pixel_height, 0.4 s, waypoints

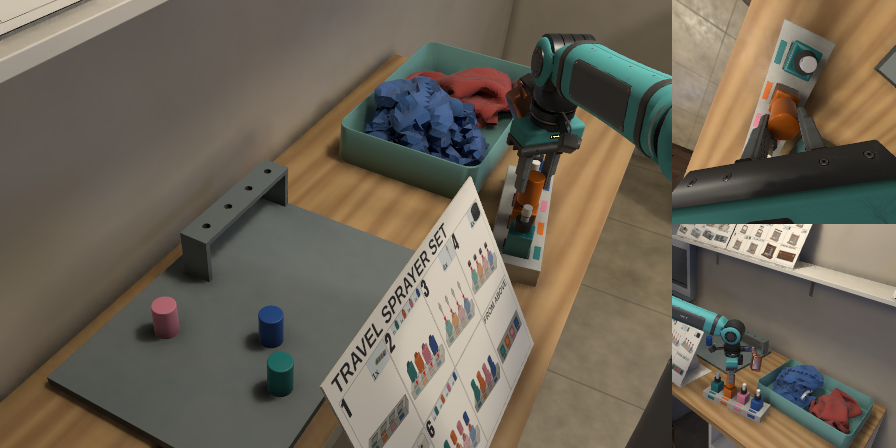R 371 691 982, 0 100 0, -96 0 -29, 36. Base. Camera 824, 3 63 78, 100 -5 0

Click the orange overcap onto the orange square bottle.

R531185124500500500489 B500500500
